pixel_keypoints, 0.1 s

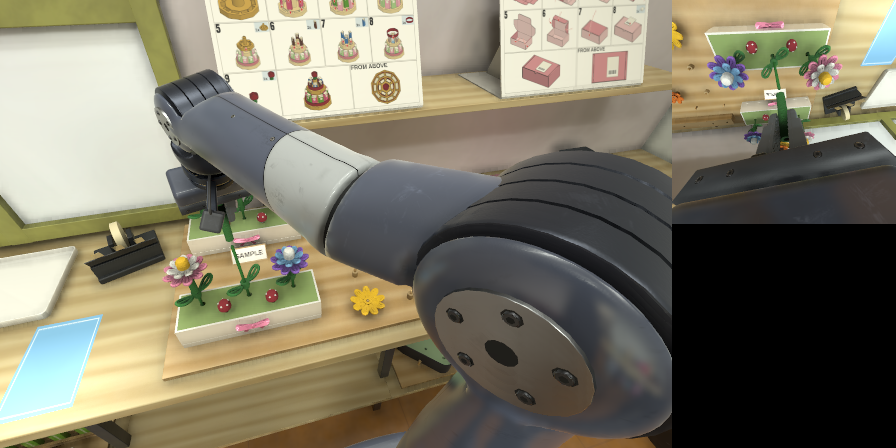R -187 -14 529, -20 46 86, -87 32 -38, 13. Base. Head -14 41. Camera 634, 0 -75 -66

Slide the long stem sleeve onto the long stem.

R379431516395491508383496518 B500500500
